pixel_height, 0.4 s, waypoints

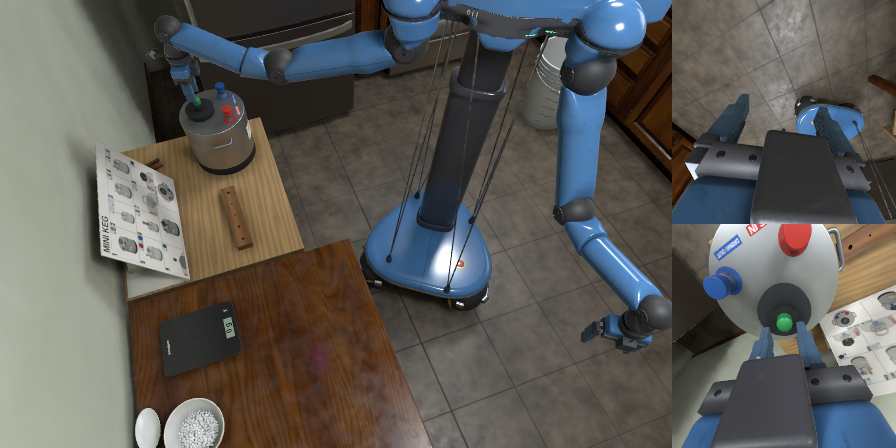R -487 952 1092, -2 100 0, 4 0 -100, 36. L 687 1166 342, 0 100 0, -96 0 29, 94. Base. Camera 1250, -2 85 53, 100 3 0

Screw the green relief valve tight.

R185082336508488529500 L605341085 B500500500
